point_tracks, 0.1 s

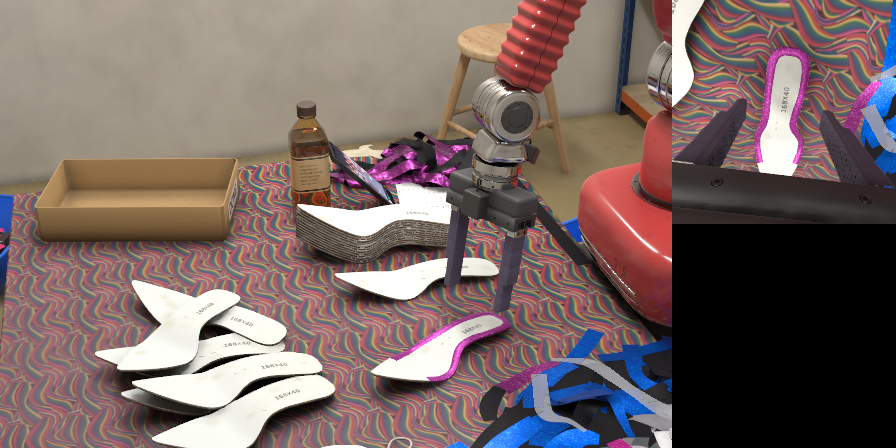R 205 95 1628, -10 92 37, 65 34 -68, 86. Camera 966, -3 -87 -49
0: (488.4, 212.0, 1.584)
1: (449.7, 274.7, 1.664)
2: (503.4, 302.7, 1.593)

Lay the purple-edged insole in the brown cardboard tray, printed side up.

0: (489.6, 217.8, 1.592)
1: (450.3, 279.7, 1.672)
2: (504.2, 308.0, 1.602)
